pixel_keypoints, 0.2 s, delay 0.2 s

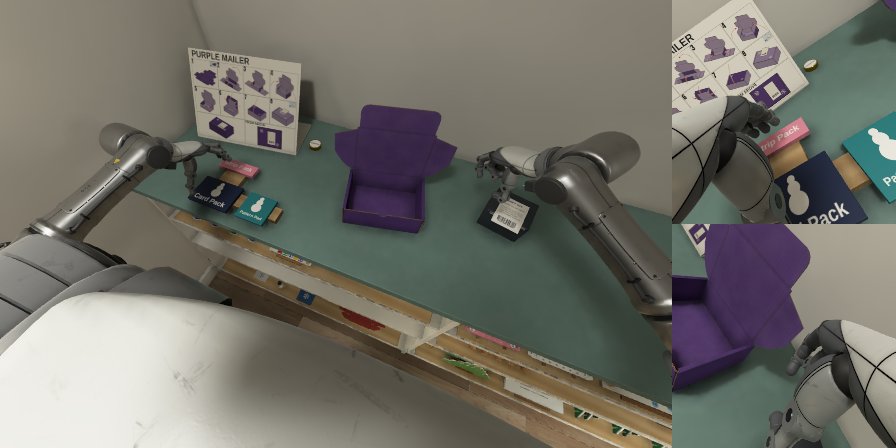R 377 -96 655, -3 47 88, -30 -85 44, 29, tips 15 19 123, 16 83 124, 7 47 80, -11 43 71. L -374 -144 783, 12 55 83, -41 79 -46, 104, tips 7 24 126, 25 -126 127, 6 -126 127, -11 -126 123. Base. Head 24 57. Camera 701, 0 -54 -84

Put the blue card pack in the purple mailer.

R679391492654456491642428497t500500500i500500500m500499499r500500500 L357399554366463550389420547t500500500m500501500 B500500500
